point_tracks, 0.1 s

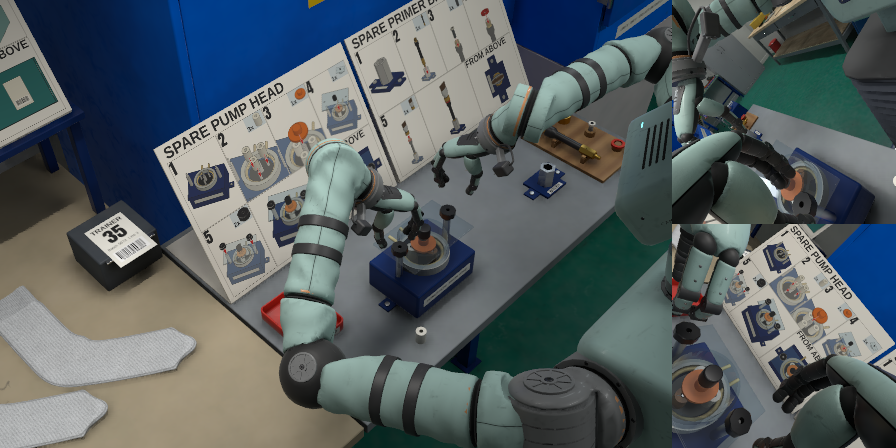R 200 -66 1430, 3 70 71, -85 -35 38, 34, tips 13 16 105, 20 63 105, 5 62 105. L 95 20 1358, 3 70 71, -89 35 -31, 34, tips 13 -16 104, 20 -63 105, 5 -62 105. Base. Camera 1160, -3 -70 -71
0: (461.0, 126.5, 1.345)
1: (470.5, 188.7, 1.419)
2: (441.0, 177.8, 1.440)
3: (0.013, 0.016, 0.105)
4: (0.020, 0.063, 0.105)
5: (0.005, 0.062, 0.105)
10: (397.2, 179.6, 1.273)
11: (380.5, 242.0, 1.350)
12: (410.2, 229.9, 1.367)
13: (0.013, -0.016, 0.104)
14: (0.020, -0.063, 0.105)
15: (0.005, -0.062, 0.105)
base: (0.000, 0.000, 0.000)

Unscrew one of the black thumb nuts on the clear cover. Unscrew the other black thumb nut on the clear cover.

0: (456.7, 132.6, 1.350)
1: (466.0, 194.2, 1.425)
2: (436.9, 183.4, 1.446)
4: (0.020, 0.062, 0.105)
10: (402.2, 173.3, 1.288)
11: (384.2, 233.6, 1.367)
12: (415.1, 224.1, 1.380)
13: (0.013, -0.015, 0.104)
